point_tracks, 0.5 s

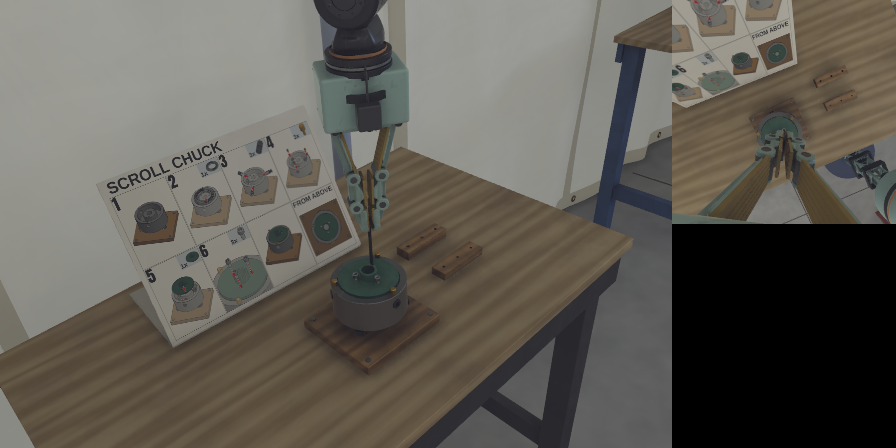R 50 -15 957, 8 83 56, 98 -16 9, 4. Camera 1597, -8 -83 -56
0: (363.0, 144.0, 0.890)
1: (360.0, 214.5, 0.956)
2: (374.8, 212.1, 0.958)

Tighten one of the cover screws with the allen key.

0: (363.3, 148.5, 0.894)
1: (362.0, 219.2, 0.958)
2: (373.3, 215.3, 0.964)
